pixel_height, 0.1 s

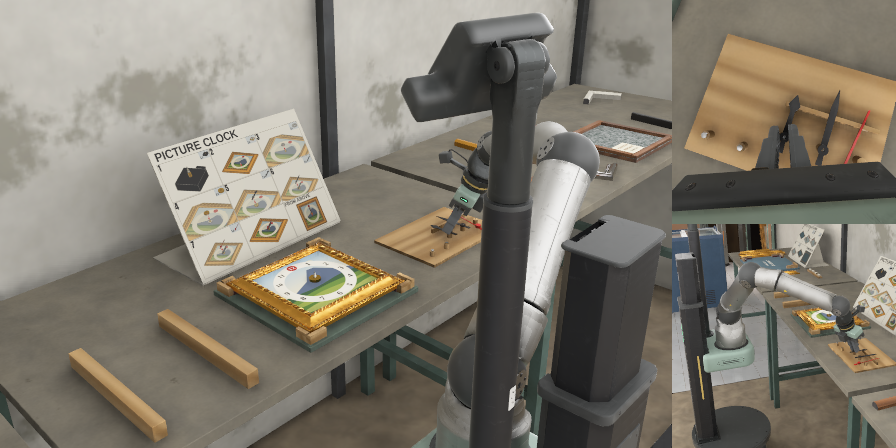R 240 729 1530, -39 91 17, 40 0 92, 11. Base. Camera 764, -1 42 91, 100 3 0

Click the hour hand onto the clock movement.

R448223042500500500489 B500500500
